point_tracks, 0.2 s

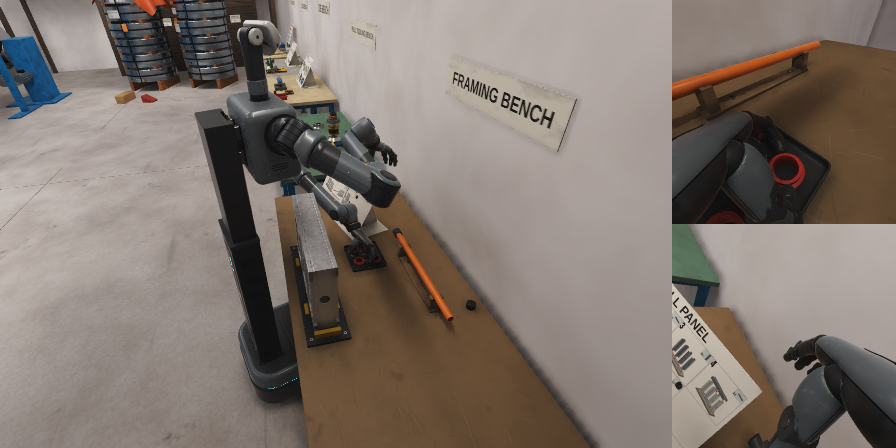R 175 -234 1420, 5 82 57, 73 -42 54, 96, tips 16 -18 119, 30 111 121, 6 112 122, -18 111 118. L 99 159 1462, -23 97 4, -94 -23 24, 23, tips 17 -19 108, 26 -73 109, 6 -44 67, -13 -41 60. Base. Camera 984, -3 -82 -57
0: (377.9, 138.4, 1.352)
1: (367.7, 171.0, 1.389)
2: (386.4, 161.8, 1.451)
3: (0.016, -0.018, 0.119)
4: (0.030, 0.111, 0.121)
5: (0.006, 0.112, 0.122)
6: (-0.018, 0.111, 0.118)
10: (364.9, 233.0, 1.456)
11: (353.5, 259.1, 1.467)
12: (363.2, 261.7, 1.457)
13: (0.017, -0.019, 0.108)
14: (0.026, -0.073, 0.109)
15: (0.006, -0.044, 0.067)
16: (-0.013, -0.041, 0.060)
base: (0.000, 0.000, 0.000)

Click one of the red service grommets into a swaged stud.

3: (0.017, -0.018, 0.119)
4: (0.029, 0.111, 0.121)
6: (-0.018, 0.112, 0.118)
10: (365.0, 231.1, 1.451)
11: (355.2, 257.8, 1.459)
12: (361.6, 259.5, 1.453)
13: (0.018, -0.022, 0.107)
14: (0.026, -0.070, 0.108)
16: (-0.013, -0.041, 0.059)
